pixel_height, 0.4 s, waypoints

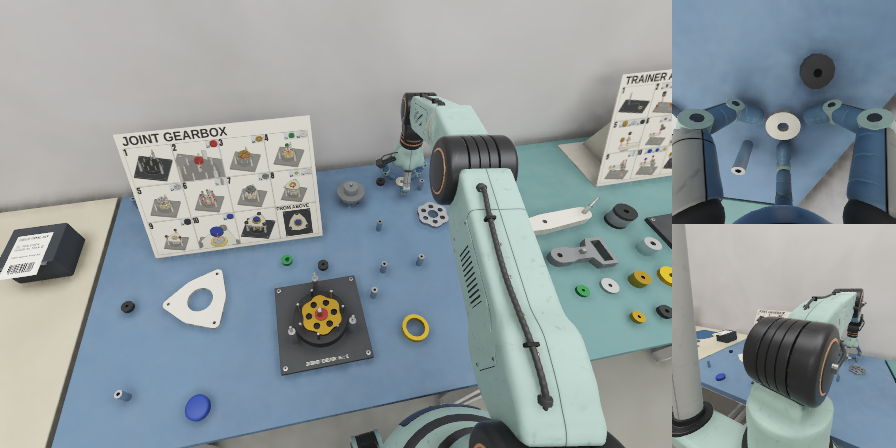R 197 701 680, 0 100 0, 4 0 100, 48, tips 0 -32 133, 28 16 132, -28 16 132. Base. Camera 700, 0 80 60, 100 0 0

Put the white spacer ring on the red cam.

R400183000500500500491t500505500i496498500m505498500 B500500500
